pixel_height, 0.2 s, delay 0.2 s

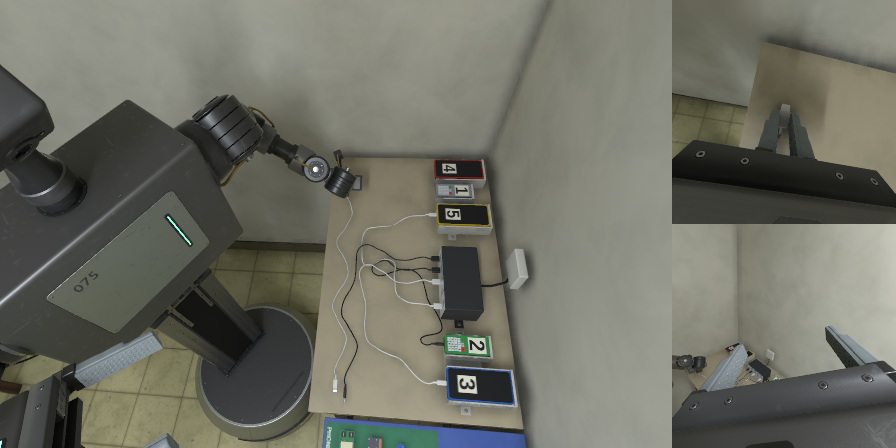R -188 358 51, 86 7 50, 48 -41 -77, 110. L -41 1069 806, 7 80 60, 99 0 -11, 15. Base. Camera 1104, -6 86 51, 100 7 0

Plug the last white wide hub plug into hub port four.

R151391746 L356180104508532497485 B500500500
